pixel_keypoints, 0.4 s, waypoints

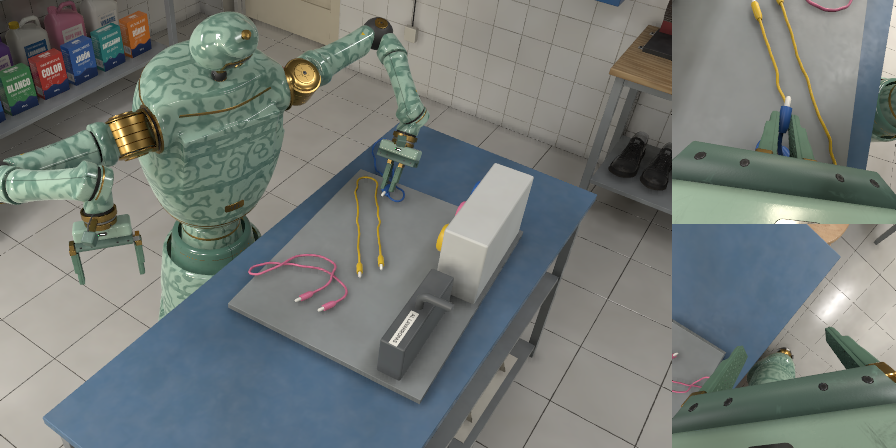R -468 101 1489, 2 87 50, -96 16 -23, 110. L 146 -105 1987, -31 94 17, -87 -35 34, 14. Base. Camera 2057, 4 -75 -65

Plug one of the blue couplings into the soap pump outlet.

L570382500562446494569447499 B500500500
